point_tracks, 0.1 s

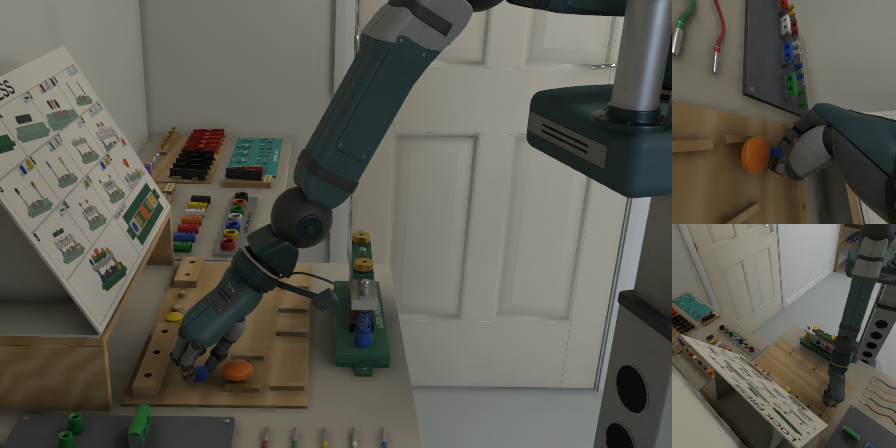R -173 184 981, -30 75 59, -70 25 -67, 7, tips 15 30 124, 16 61 125, 7 43 72. Base. Camera 558, 3 -93 -37
0: (218.7, 302.9, 0.909)
1: (207.3, 363.5, 0.990)
2: (190.0, 371.5, 0.972)
3: (0.015, 0.030, 0.124)
4: (0.016, 0.061, 0.125)
5: (0.007, 0.043, 0.072)
base: (0.000, 0.000, 0.000)

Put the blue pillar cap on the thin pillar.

0: (220.1, 278.0, 0.899)
1: (206.3, 342.3, 0.977)
2: (193.3, 348.0, 0.964)
3: (0.016, 0.043, 0.121)
4: (0.017, 0.050, 0.121)
5: (0.007, 0.043, 0.069)
